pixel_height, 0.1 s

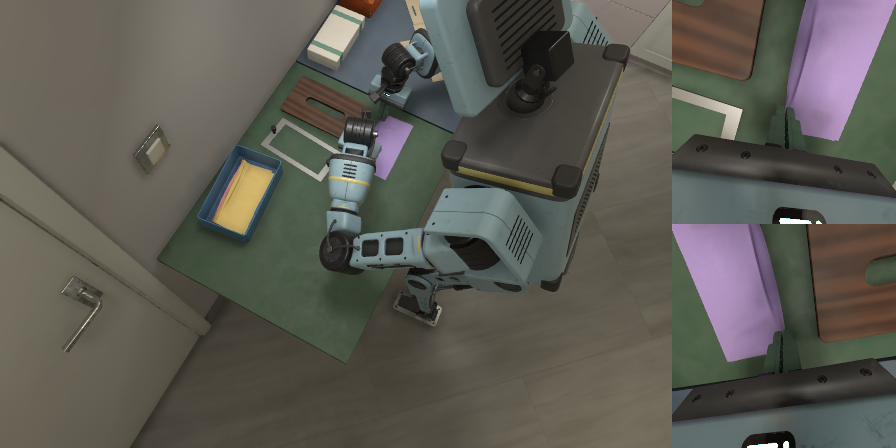R 180 1286 851, -9 98 -18, -89 0 45, 1. L 109 1284 708, 9 98 19, 90 0 -44, 2. Base. Camera 1302, 3 93 36, 100 -3 0

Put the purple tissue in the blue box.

R382113027500500500499 L359154029500500500498 B500500500
